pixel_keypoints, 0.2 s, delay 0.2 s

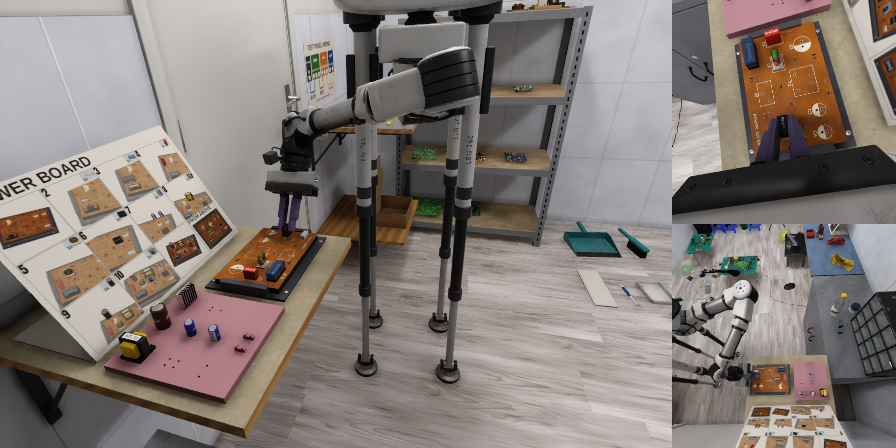R -109 4 848, -12 99 -7, -95 -10 31, 13. Base. Camera 437, -6 -88 -47

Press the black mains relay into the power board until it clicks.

R457428504456507505446505503
